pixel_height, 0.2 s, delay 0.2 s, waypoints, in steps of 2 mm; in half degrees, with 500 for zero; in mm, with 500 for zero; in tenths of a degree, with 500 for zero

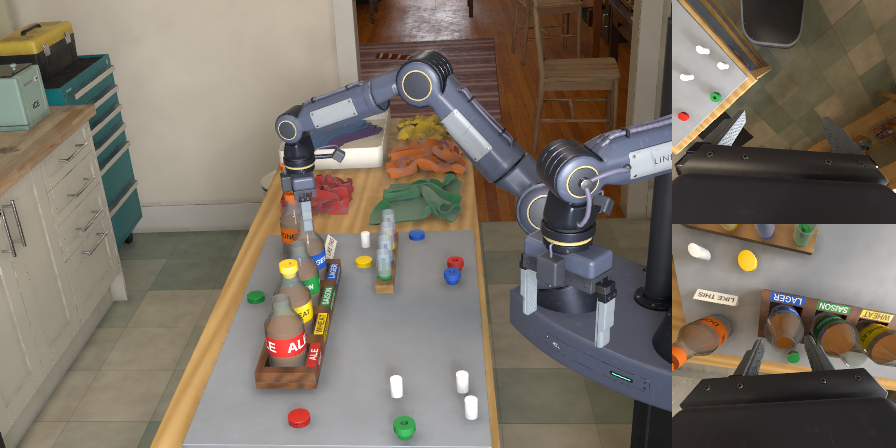R -135 782 1670, 0 100 0, 15 0 -99, 58. L 262 640 972, 0 100 0, 63 0 -78, 110. Base. Camera 1829, -4 43 90, 100 9 0

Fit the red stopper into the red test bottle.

R340207533502482490500 L564319595500500500500 B500500500
